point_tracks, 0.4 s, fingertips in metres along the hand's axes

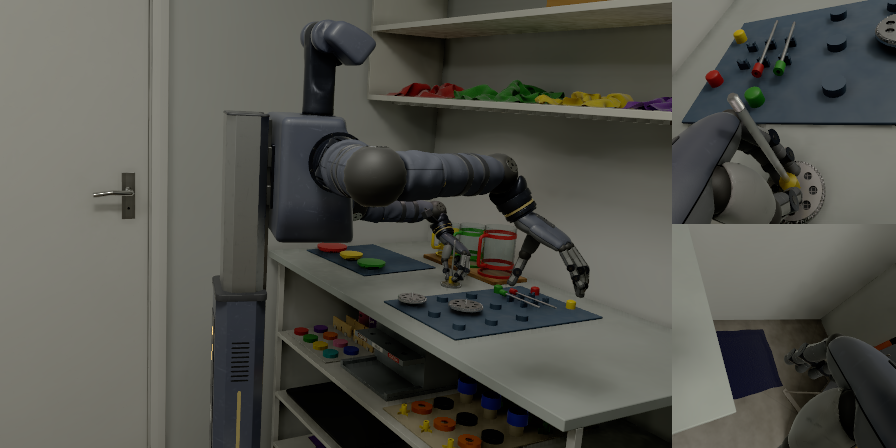R 382 110 1278, -6 98 18, 95 11 -28, 96, tips 15 -12 123, 21 106 124, 4 106 125, -13 107 122, -28 104 102. L 353 162 2145, -23 97 -11, -84 -14 52, 8, tips 15 -36 123, 24 -59 125, 6 -60 125, -10 -43 56, -22 -42 51. Base. Camera 565, 5 -98 -19
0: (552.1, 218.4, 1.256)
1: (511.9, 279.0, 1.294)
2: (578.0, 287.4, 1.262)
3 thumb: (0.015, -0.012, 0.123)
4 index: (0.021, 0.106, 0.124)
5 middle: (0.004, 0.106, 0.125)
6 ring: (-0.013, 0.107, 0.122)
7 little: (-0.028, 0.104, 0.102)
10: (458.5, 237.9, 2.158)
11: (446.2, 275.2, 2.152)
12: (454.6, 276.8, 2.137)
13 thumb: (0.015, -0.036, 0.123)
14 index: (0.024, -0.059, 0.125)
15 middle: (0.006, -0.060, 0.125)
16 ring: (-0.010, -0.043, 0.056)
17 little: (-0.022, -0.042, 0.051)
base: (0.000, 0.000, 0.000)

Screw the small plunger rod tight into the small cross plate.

0: (552.3, 218.6, 1.256)
1: (512.1, 279.1, 1.294)
2: (578.2, 287.6, 1.262)
10: (458.2, 237.5, 2.158)
11: (445.1, 274.7, 2.152)
12: (456.0, 276.7, 2.135)
13 thumb: (0.015, -0.033, 0.124)
14 index: (0.024, -0.063, 0.125)
15 middle: (0.006, -0.064, 0.125)
16 ring: (-0.010, -0.044, 0.055)
17 little: (-0.021, -0.042, 0.051)
